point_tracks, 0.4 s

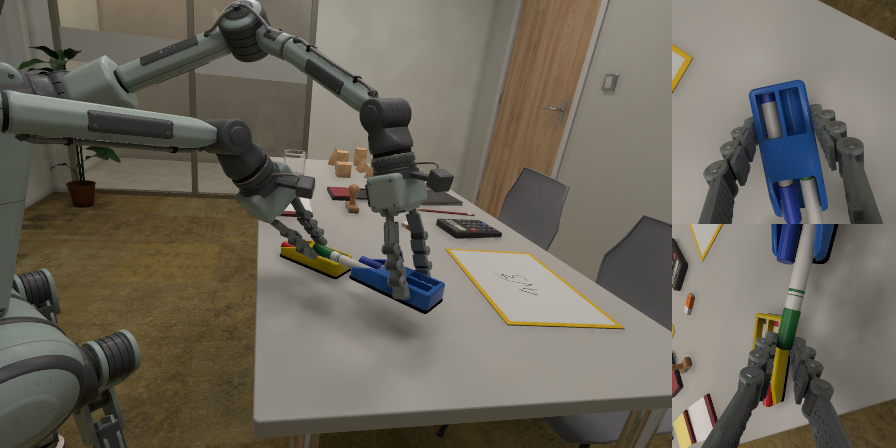R -41 34 694, 45 62 65, -55 76 -34, 16. L 114 83 600, 18 98 13, -64 21 -74, 55. Camera 352, 10 -93 -35
0: (273.6, 197.0, 0.616)
1: (317.2, 234.4, 0.700)
2: (305.3, 250.6, 0.687)
10: (398.4, 199.8, 0.585)
11: (397.8, 286.3, 0.572)
12: (422.6, 270.6, 0.628)

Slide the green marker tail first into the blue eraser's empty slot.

0: (284.7, 200.8, 0.602)
1: (325.3, 242.2, 0.683)
2: (318.7, 251.3, 0.676)
10: (398.4, 199.6, 0.585)
11: (399.5, 285.1, 0.576)
12: (421.1, 271.4, 0.624)
